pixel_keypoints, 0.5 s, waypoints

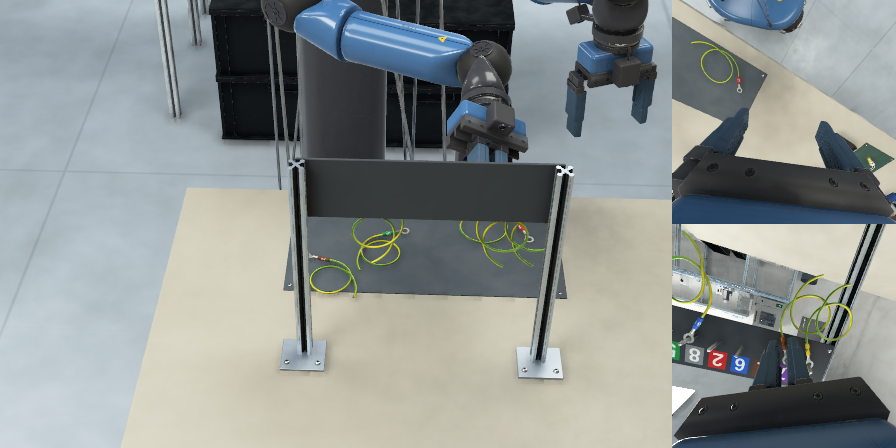R 191 -41 1400, -6 78 -63, 91 30 29, 14. L 395 -153 1633, 4 80 60, 96 -21 21, 94. Camera 1935, -2 -76 -65

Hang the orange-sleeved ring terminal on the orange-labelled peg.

R648360494639458493662470493 L777233500
